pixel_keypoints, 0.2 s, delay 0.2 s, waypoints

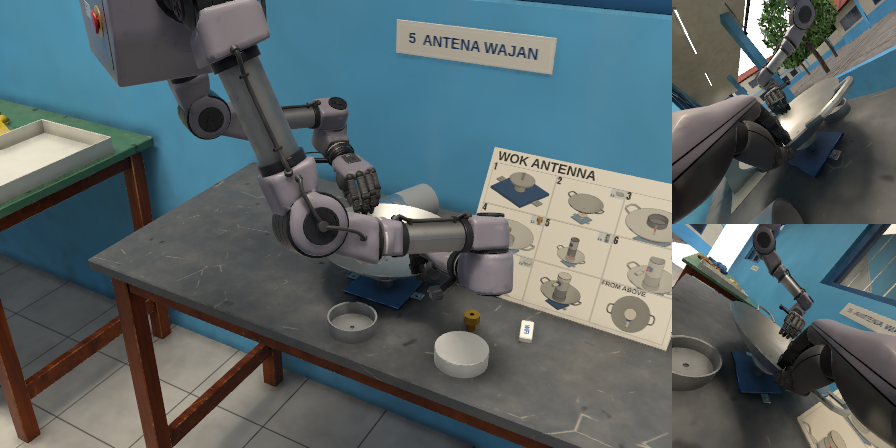R 159 95 1365, -18 50 84, -39 -83 41, 0, tips 15 41 124, 21 53 124, 5 54 125, -11 53 121, -30 55 109. L 50 -27 1584, 25 97 -1, -31 9 95, 0, tips 15 -41 124, 21 -54 125, 5 -54 124, -11 -54 122, -29 -52 108. Base. Camera 1642, -2 -87 -49

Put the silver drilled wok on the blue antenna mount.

R601535505584587504580574504t510546469i498477487m500484490r501494497l498498500 L508408503520487503523486503t509456470i497530483m500512494r500505498l499500500 B500500500
